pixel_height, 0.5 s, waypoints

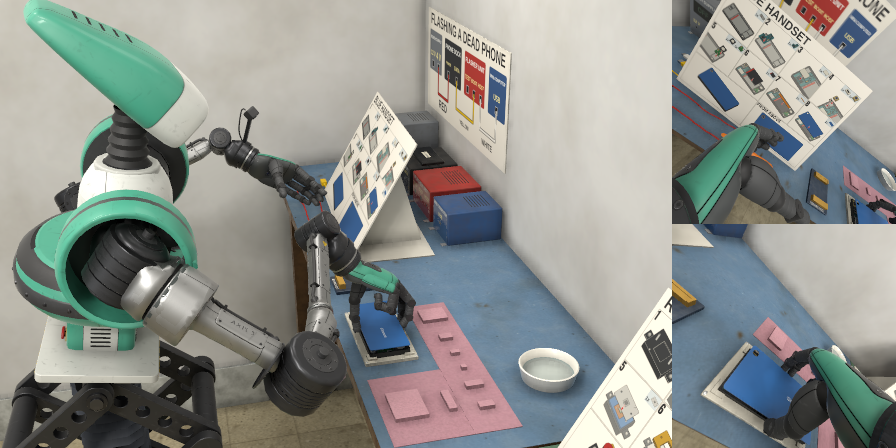R 51 810 1328, 4 99 -13, 98 -1 20, 70, tips 15 4 125, 23 89 125, 6 89 125, -10 42 57, -22 41 52. L -101 700 1700, 52 42 -74, -69 -30 -66, 96, tips 15 12 123, 21 -106 124, 4 -106 125, -13 -107 122, -28 -104 102. Base. Camera 842, -2 42 91, 100 4 0

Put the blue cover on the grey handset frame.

R378322029498500499485t500507500i500496500m500498500r500500501l500500500 L301192142t500500500m500500500 B500500500
